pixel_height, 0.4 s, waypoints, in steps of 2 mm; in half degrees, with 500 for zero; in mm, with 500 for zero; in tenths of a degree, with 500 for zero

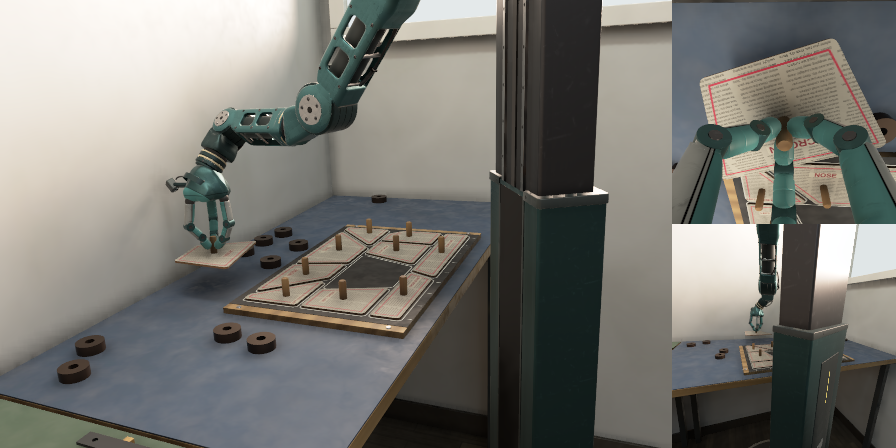R -282 370 1244, 0 100 -6, 82 3 57, 8, tips 0 -12 151, 11 6 152, -11 6 152. Base. Camera 1287, -2 27 96, 100 6 0

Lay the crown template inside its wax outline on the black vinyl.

R230229466507439500502t500520489i476486482m526486480 B500500500
